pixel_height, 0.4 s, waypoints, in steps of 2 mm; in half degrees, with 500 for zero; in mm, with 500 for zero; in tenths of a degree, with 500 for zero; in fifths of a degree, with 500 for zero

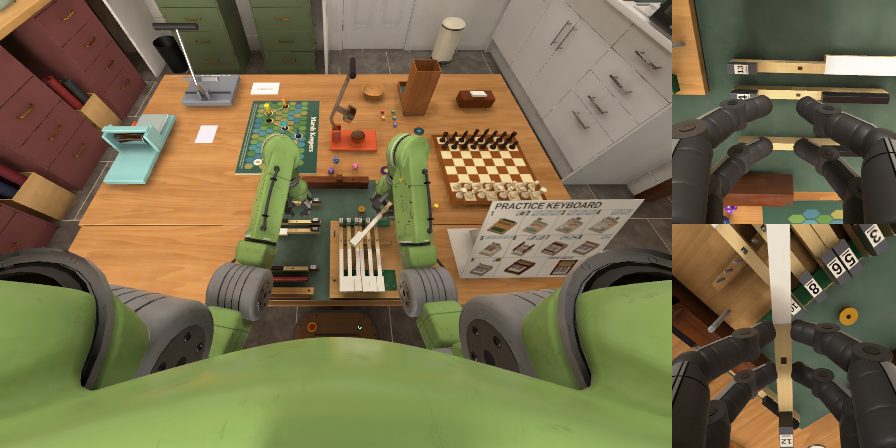R 161 635 377, -1 100 1, -76 -1 65, 7, tips 18 -12 146, 18 11 146, -18 11 146, -18 -12 146. L -128 637 378, 0 100 0, -100 0 0, 17, tips 18 16 147, 18 -17 147, -18 -16 147, -18 16 146. Base. Head 0 63. Camera 1566, 0 89 45, 100 0 0

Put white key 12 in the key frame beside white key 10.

R388224464499435500493t500515493i500478488m500478488r500523488 L296208464500500500501t500499500i500500500m500500500r500500500 B500500500 E500499
